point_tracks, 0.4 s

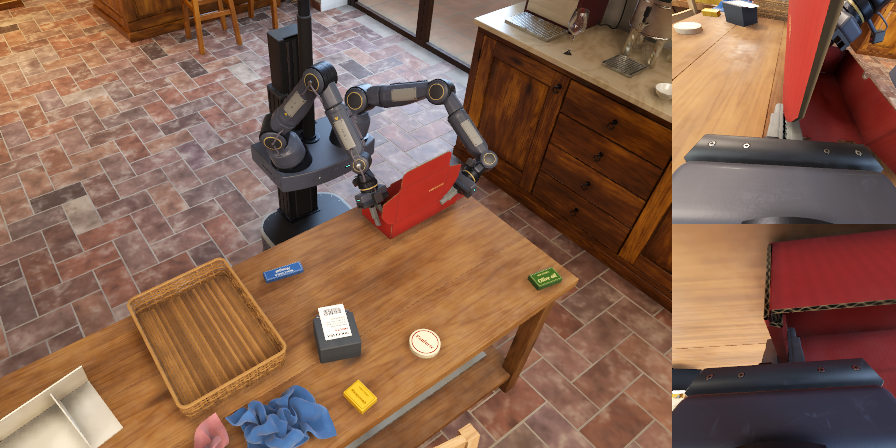R 156 -10 1882, 31 90 30, 81 -42 42, 9. L 384 -88 1921, -76 64 -12, -58 -59 55, 3. Base. Camera 2112, 0 -71 -71
0: (368.8, 189.2, 1.847)
1: (375.6, 222.0, 1.876)
2: (381.9, 218.6, 1.889)
10: (465.0, 178.0, 1.935)
11: (438.7, 197.1, 1.928)
12: (443.0, 200.6, 1.915)
base: (0.000, 0.000, 0.000)

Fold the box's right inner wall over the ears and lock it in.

0: (369.0, 190.0, 1.849)
1: (376.3, 222.4, 1.879)
2: (381.5, 219.6, 1.889)
10: (465.1, 177.9, 1.935)
11: (439.1, 197.2, 1.927)
12: (442.9, 200.4, 1.916)
